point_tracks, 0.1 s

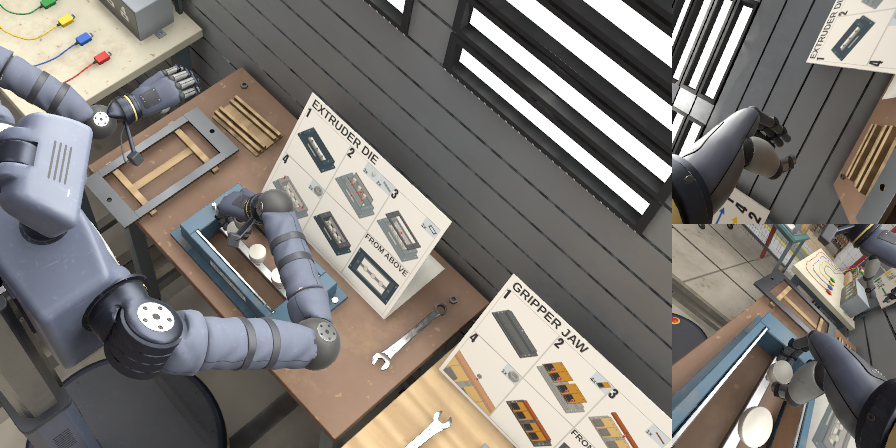R -221 12 2002, -6 50 86, -75 -59 29, 30, tips 14 25 124, 24 69 125, 7 69 125, -9 40 61, -21 39 55. L -324 -294 2014, 43 -29 85, -78 36 51, 20, tips 15 -29 124, 21 -64 125, 4 -64 125, -12 -65 121, -28 -66 109. Base. Camera 2677, 6 -49 -87
0: (232.4, 200.0, 1.898)
1: (242.8, 235.1, 1.994)
2: (226.6, 221.8, 2.009)
3: (0.014, 0.025, 0.124)
4: (0.024, 0.069, 0.125)
5: (0.007, 0.069, 0.125)
6: (-0.009, 0.040, 0.061)
7: (-0.021, 0.039, 0.055)
10: (156.4, 100.0, 1.911)
11: (182.5, 94.4, 2.024)
12: (195.1, 86.5, 2.004)
13: (0.015, -0.029, 0.124)
14: (0.021, -0.064, 0.125)
15: (0.004, -0.064, 0.125)
16: (-0.012, -0.065, 0.121)
17: (-0.028, -0.066, 0.109)
base: (0.000, 0.000, 0.000)

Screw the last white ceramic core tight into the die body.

0: (232.1, 200.7, 1.897)
1: (237.3, 235.0, 1.994)
2: (231.4, 222.2, 2.009)
3: (0.018, 0.050, 0.116)
4: (0.022, 0.056, 0.122)
5: (0.006, 0.057, 0.121)
6: (-0.009, 0.040, 0.058)
7: (-0.021, 0.040, 0.053)
10: (156.4, 100.0, 1.911)
11: (182.5, 94.4, 2.024)
12: (194.9, 86.5, 2.004)
